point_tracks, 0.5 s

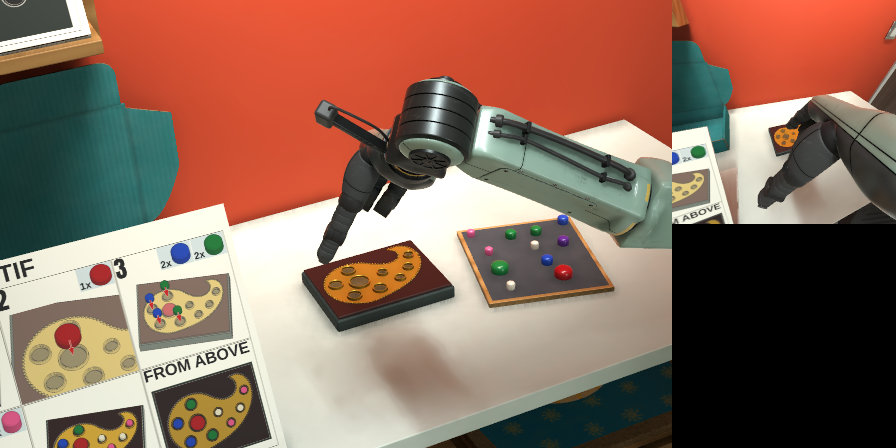R 7 -7 1275, -44 70 56, 23 -51 83, 81, tips 20 -13 147, 20 121 150, 8 53 91, -13 48 80. Camera 899, -7 -86 -51
0: (389.0, 140.0, 1.208)
1: (331.2, 239.8, 1.234)
2: (350.4, 195.6, 1.317)
3: (0.020, -0.013, 0.147)
4: (0.020, 0.121, 0.150)
5: (0.008, 0.053, 0.091)
6: (-0.013, 0.048, 0.080)

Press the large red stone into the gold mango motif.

0: (462.8, 143.6, 1.237)
1: (405.3, 233.0, 1.279)
2: (419.0, 198.7, 1.340)
3: (0.020, 0.004, 0.149)
4: (0.020, 0.104, 0.150)
5: (0.008, 0.053, 0.089)
6: (-0.013, 0.048, 0.081)
